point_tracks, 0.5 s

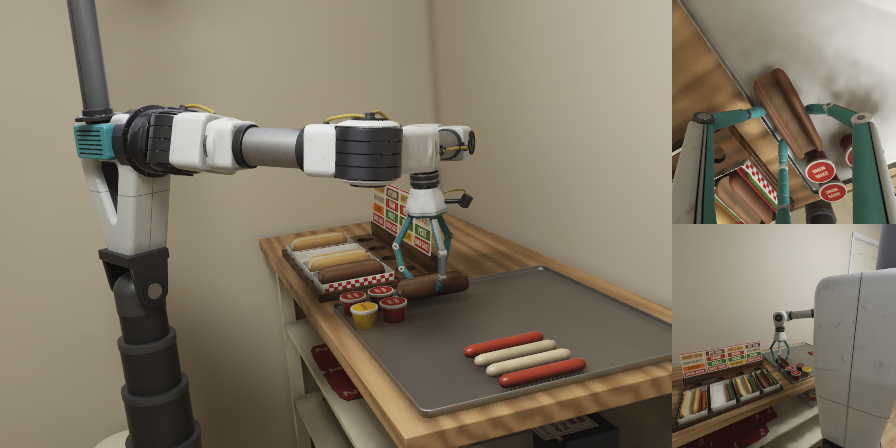R 200 118 1445, 9 96 26, -70 25 -68, 65, tips 0 -37 199, 36 22 199, -32 17 199. Base. Camera 504, -10 -97 -23
0: (426.4, 224.4, 1.415)
1: (441.5, 273.1, 1.474)
2: (417.4, 285.2, 1.417)
3: (0.000, -0.037, 0.199)
4: (0.036, 0.022, 0.199)
5: (-0.032, 0.017, 0.199)
base: (0.000, 0.000, 0.000)

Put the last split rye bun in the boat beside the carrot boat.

0: (424.5, 199.9, 1.403)
1: (437.8, 251.0, 1.457)
2: (417.7, 260.3, 1.410)
3: (0.000, -0.036, 0.199)
4: (0.030, 0.018, 0.199)
5: (-0.031, 0.018, 0.199)
